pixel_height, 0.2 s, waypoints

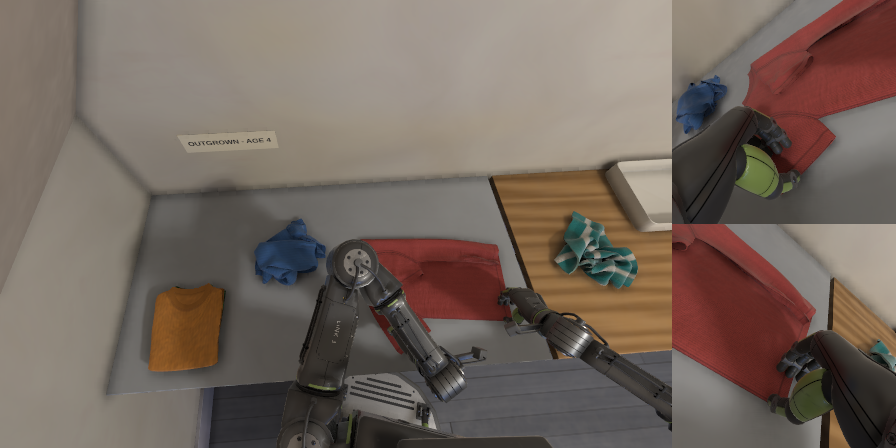R 473 898 202, -1 100 -3, 2 3 100, 30, tips 15 24 124, 21 69 125, 4 70 126, -13 70 122, -28 72 109. L 199 898 129, 0 100 1, 32 1 -95, 30, tips 15 -25 125, 21 -69 125, 4 -69 125, -13 -70 122, -28 -72 109. Base. Camera 920, 0 89 46, 100 0 0

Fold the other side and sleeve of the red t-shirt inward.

R504310018499498500501t500500500i500500500m500500500r500500500l500500500 L408337018500501500499t500500500i500500500m500500500r500500500l500500500
